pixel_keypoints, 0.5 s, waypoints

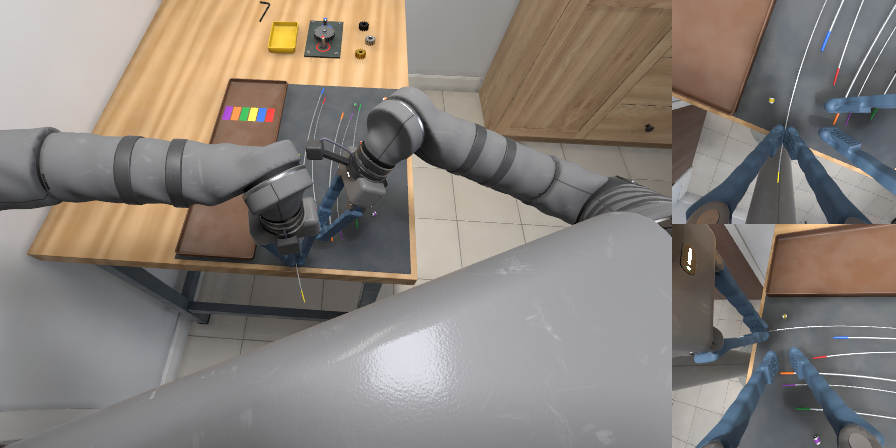R -27 6 637, -49 59 64, -21 -79 57, 18. L -77 61 625, 0 46 89, 98 -18 9, 0. Camera 605, 0 -47 -89

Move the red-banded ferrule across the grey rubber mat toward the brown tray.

R537445518495506517492481509 L433401618447451603438452604
